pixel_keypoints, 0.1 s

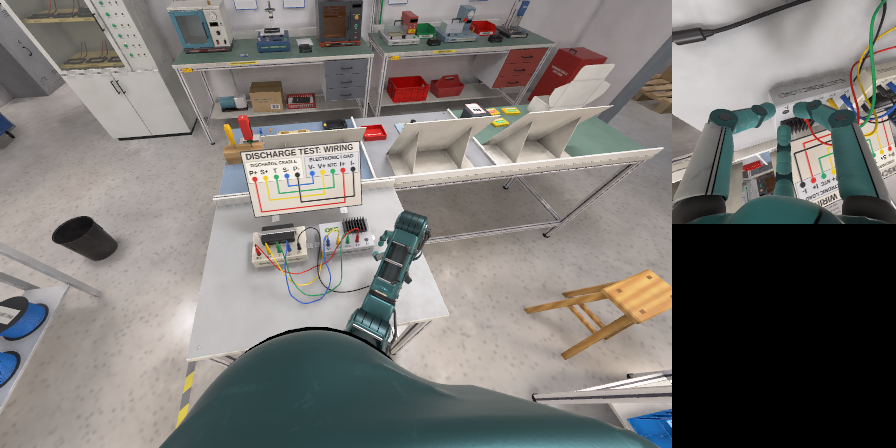R 153 88 792, -36 19 91, -82 -54 -21, 25, tips 0 -21 152, 18 11 152, -18 11 152. Base. Camera 791, 0 -61 -79

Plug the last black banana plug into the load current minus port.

R565530501551546498541539505t500500500i501500500m500500500 B500500500
